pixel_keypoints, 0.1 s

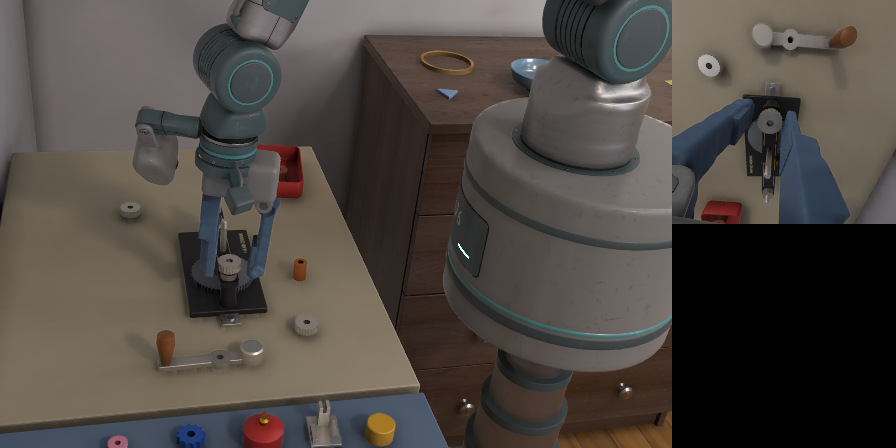R -144 45 1012, -16 84 52, -99 -13 -11, 38. Base. Camera 652, 10 -85 -52

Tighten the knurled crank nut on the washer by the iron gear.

R389428496402555505357568481
